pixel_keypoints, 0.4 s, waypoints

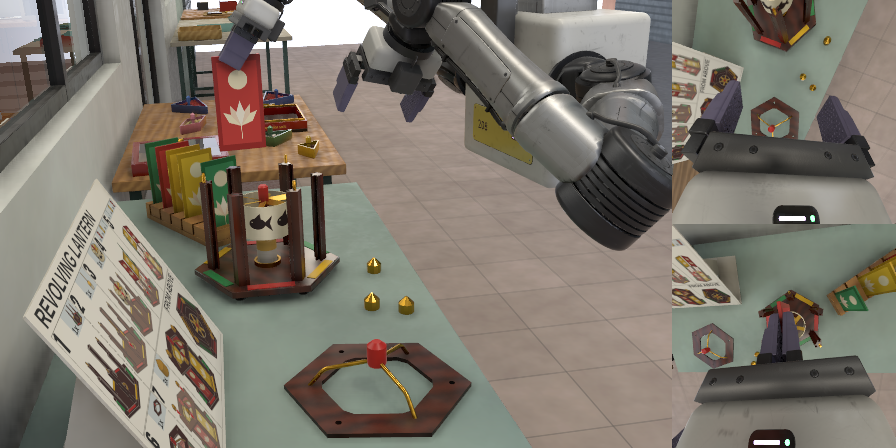R -171 -272 1216, -50 85 17, -26 -33 91, 3. L 55 -169 1026, -35 62 70, 92 8 39, 94. Base. Camera 548, -3 -94 -35

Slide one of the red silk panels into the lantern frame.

R452165436414269443413267441 L575213500 B499500500
